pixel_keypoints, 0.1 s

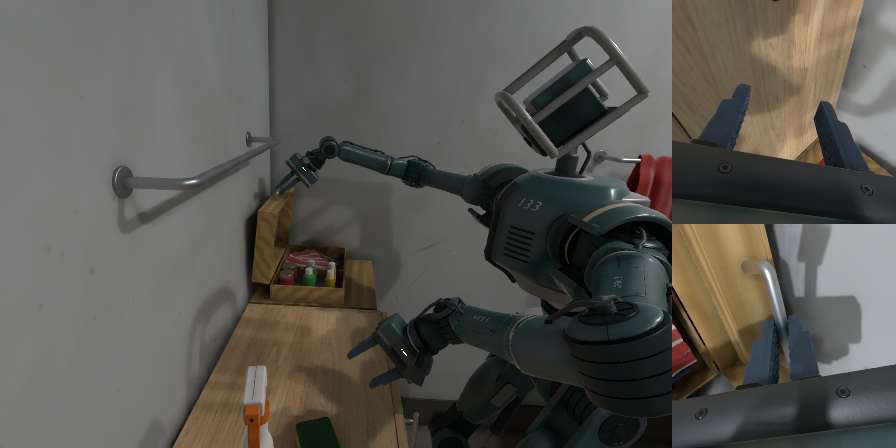R -181 -117 1277, -76 61 22, -65 -74 -20, 10. L 55 276 747, -69 55 47, -61 -79 4, 58. Base. Camera 585, 3 -95 -30

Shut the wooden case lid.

R476412500453450499448444501 L576674500 B500500500
